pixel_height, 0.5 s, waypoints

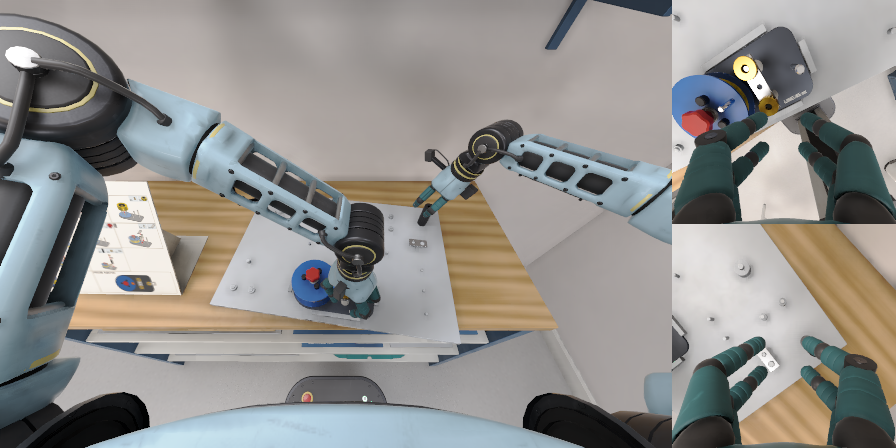R 248 443 421, -21 96 20, 71 1 70, 37, tips 19 -27 131, 19 27 131, -19 27 131, -19 -27 131. L 27 472 172, -2 100 -4, 79 0 -61, 33, tips 19 25 131, 19 -25 131, -19 -25 131, -19 25 131. Base. Head 0 52. Camera 586, 0 78 62, 100 0 0

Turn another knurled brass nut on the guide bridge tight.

R426202143500500500501t500500500i500500500m500501501r500500500 L354294116473365502498t500499500i500500500m500501500r500499500 B500500500 E497500
